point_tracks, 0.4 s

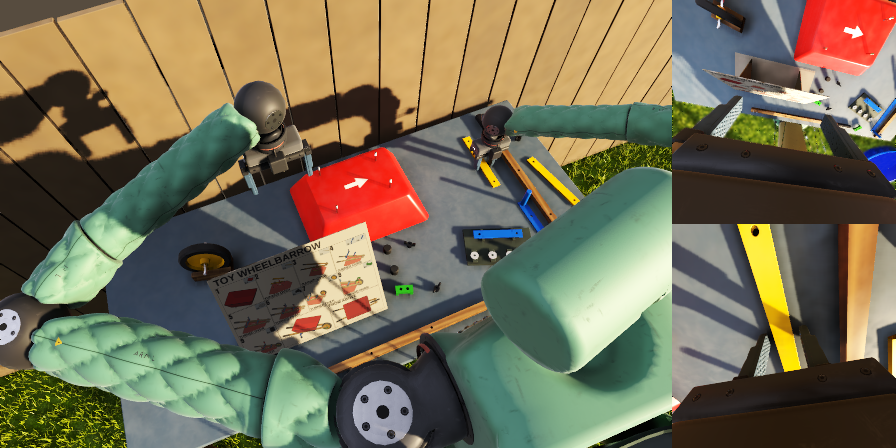R 491 -200 1561, 7 50 87, 94 -31 10, 42. L -114 -95 984, 8 50 86, 93 -34 11, 110. Base. Camera 1303, -8 -50 -87
0: (490.7, 139.1, 1.458)
1: (474.4, 165.5, 1.558)
2: (491.5, 159.8, 1.565)
10: (269.1, 140.3, 0.880)
11: (309.6, 167.5, 0.991)
12: (250.7, 187.8, 0.976)
base: (0.000, 0.000, 0.000)

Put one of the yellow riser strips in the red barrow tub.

0: (490.6, 139.4, 1.457)
1: (479.8, 163.9, 1.560)
2: (485.9, 161.8, 1.562)
10: (269.1, 140.4, 0.880)
11: (309.6, 167.6, 0.991)
12: (250.7, 187.9, 0.976)
